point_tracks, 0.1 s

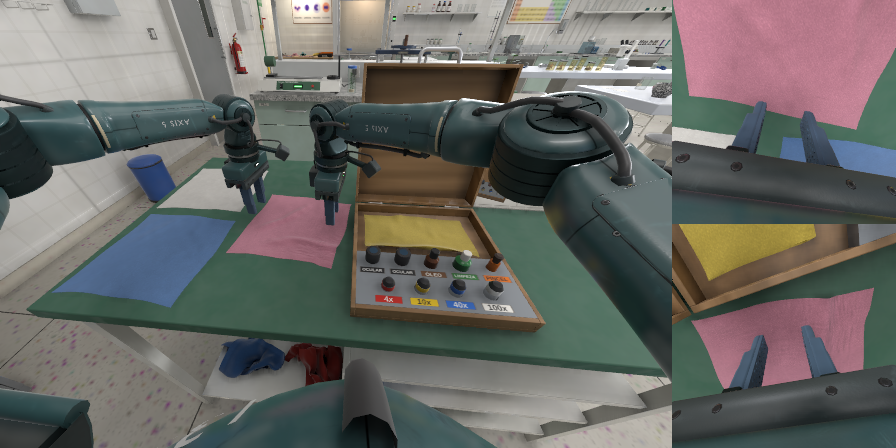R -9 -25 533, 0 76 65, -18 64 -75, 40. L -200 -52 564, -1 77 64, -21 62 -75, 40. Base. Head 6 40. Camera 1181, 0 -77 -64
0: (330.7, 165.7, 0.455)
1: (333.6, 205.2, 0.555)
2: (328.8, 220.5, 0.510)
10: (243.9, 156.6, 0.487)
11: (249.8, 209.2, 0.541)
12: (261.1, 196.0, 0.587)
base: (0.000, 0.000, 0.000)
head: (0.098, 0.700)

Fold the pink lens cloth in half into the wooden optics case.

0: (329.7, 171.4, 0.464)
1: (333.3, 209.2, 0.564)
2: (328.3, 224.5, 0.519)
10: (244.9, 162.3, 0.496)
11: (250.8, 213.3, 0.551)
12: (261.8, 199.8, 0.595)
